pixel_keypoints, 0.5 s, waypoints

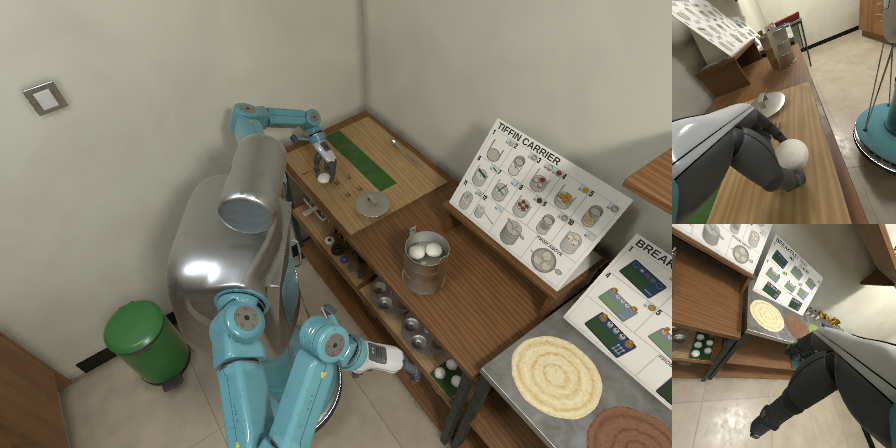R 101 313 906, 9 65 75, 100 -3 -9, 96, tips 15 -12 123, 21 106 124, 4 106 125. L -45 -183 1677, -10 83 55, -80 -40 45, 30, tips 15 -16 124, 15 -78 126, 6 -44 69. Base. Camera 1947, -9 -65 -75

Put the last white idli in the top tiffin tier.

R546684500t500500500i500500500 L508384437501427436510432441t501495500i501505500m500500499 B500500500
